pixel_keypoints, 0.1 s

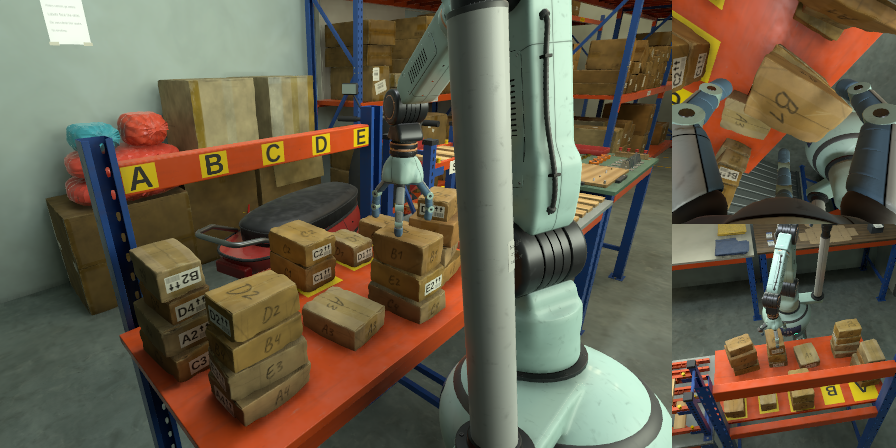R 150 -12 920, 2 93 36, 74 23 -63, 125, tips 0 -70 147, 61 35 146, -61 35 147. Base. Camera 545, -2 -93 -37

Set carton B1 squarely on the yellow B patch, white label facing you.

R565428506539493503589514508t500502499i495497500m503498499 B500500500
